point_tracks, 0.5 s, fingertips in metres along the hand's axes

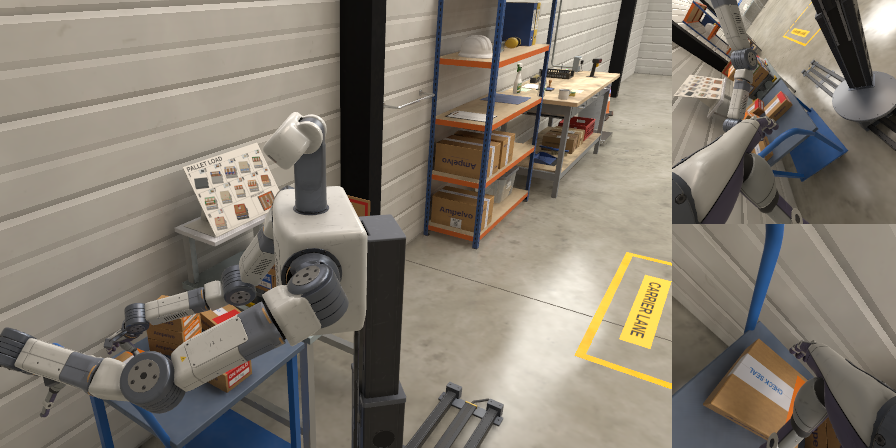R -678 438 1784, 8 87 49, -86 -18 47, 96, tips 14 -27 114, 21 121 114, 4 122 116, -13 123 112, -28 118 91. L -591 393 1258, -10 88 46, -59 32 -74, 96, tips 15 28 114, 21 -121 114, 4 -122 115, -13 -122 112, -28 -118 91. Base. Camera 1202, -1 -91 -41
0: (115.5, 329.6, 1.725)
1: (138.4, 363.5, 1.757)
2: (113.8, 352.9, 1.811)
3 thumb: (0.014, -0.027, 0.114)
4 index: (0.021, 0.121, 0.114)
5 middle: (0.004, 0.122, 0.116)
6 ring: (-0.013, 0.123, 0.112)
7 little: (-0.028, 0.118, 0.091)
10: (70.1, 354.7, 1.203)
11: (51.8, 409.6, 1.215)
12: (99.4, 381.5, 1.302)
13 thumb: (0.015, 0.028, 0.114)
14 index: (0.021, -0.121, 0.114)
15 middle: (0.004, -0.122, 0.115)
16 ring: (-0.013, -0.122, 0.112)
17 little: (-0.028, -0.118, 0.091)
base: (0.000, 0.000, 0.000)

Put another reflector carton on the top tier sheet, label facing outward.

0: (117.4, 338.1, 1.739)
1: (140.0, 371.6, 1.771)
2: (115.6, 360.7, 1.825)
3 thumb: (0.015, -0.028, 0.113)
6 ring: (-0.013, 0.122, 0.111)
7 little: (-0.028, 0.119, 0.091)
10: (70.0, 354.7, 1.203)
11: (51.7, 409.6, 1.215)
12: (99.3, 381.5, 1.301)
13 thumb: (0.015, 0.027, 0.114)
15 middle: (0.004, -0.123, 0.115)
17 little: (-0.028, -0.119, 0.091)
